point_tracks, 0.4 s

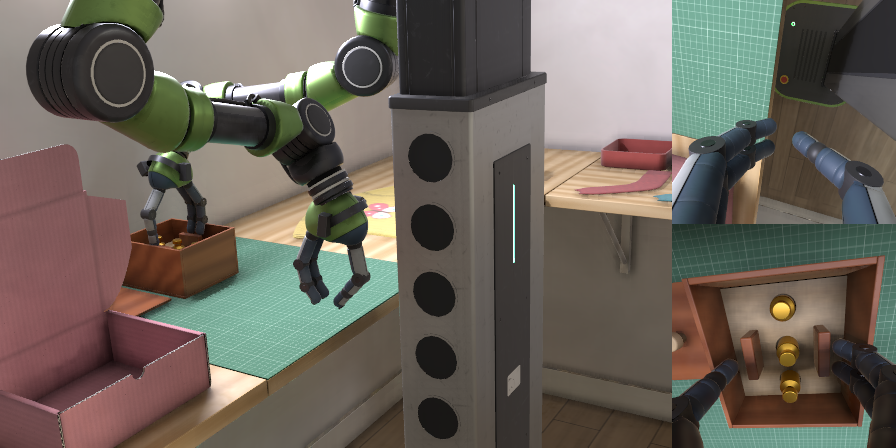R -296 16 1600, 3 97 24, 55 -22 80, 90, tips 0 -53 145, 12 54 146, -12 54 146. L -9 100 1244, -9 93 37, 86 26 -43, 16, tips 0 17 146, 12 -16 147, -12 -16 147. Base. Camera 551, -6 -96 -29
0: (169.0, 167.5, 1.571)
1: (152.4, 238.8, 1.556)
2: (194.4, 225.2, 1.644)
3: (0.000, -0.053, 0.145)
4: (0.012, 0.054, 0.146)
5: (-0.012, 0.054, 0.146)
10: (336.4, 214.7, 1.200)
11: (339.5, 296.4, 1.236)
12: (318.0, 289.2, 1.252)
13: (0.000, 0.017, 0.146)
14: (0.012, -0.016, 0.147)
15: (-0.012, -0.016, 0.147)
base: (0.000, 0.000, 0.000)

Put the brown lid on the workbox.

0: (137.7, 153.9, 1.512)
1: (122.8, 228.6, 1.502)
2: (167.8, 212.4, 1.589)
3: (0.000, -0.054, 0.145)
5: (-0.012, 0.053, 0.146)
10: (336.5, 214.6, 1.200)
11: (339.6, 296.4, 1.236)
12: (318.0, 289.1, 1.252)
